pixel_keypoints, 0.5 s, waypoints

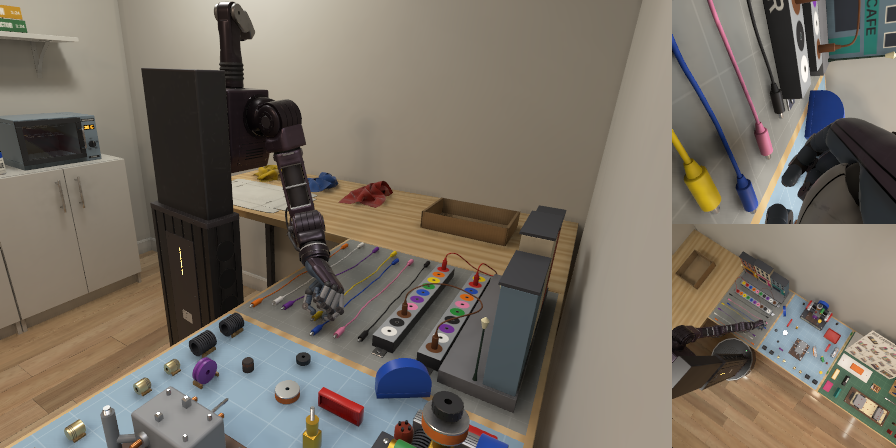R -38 188 809, -37 90 -24, 84 21 -50, 8, tips 14 25 90, 15 54 91, 6 36 62, -8 34 54, -18 33 49. Base. Camera 490, 3 -94 -35

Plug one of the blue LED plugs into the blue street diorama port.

R501568508472647510487655506t500500500i500500500m500500500r500500501l500500501
